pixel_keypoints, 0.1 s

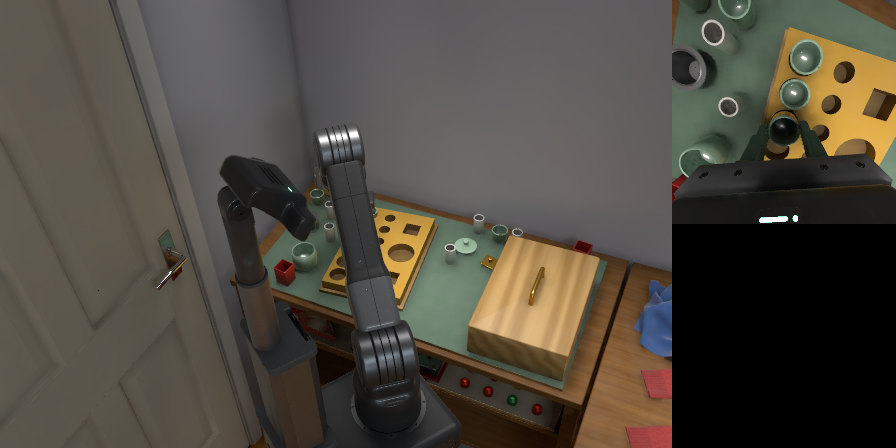R 59 7 2024, 9 66 75, 100 -6 -6, 44. Base. Camera 1445, -9 -74 -66

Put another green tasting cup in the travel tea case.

R517466505510508504530506505 B500500500
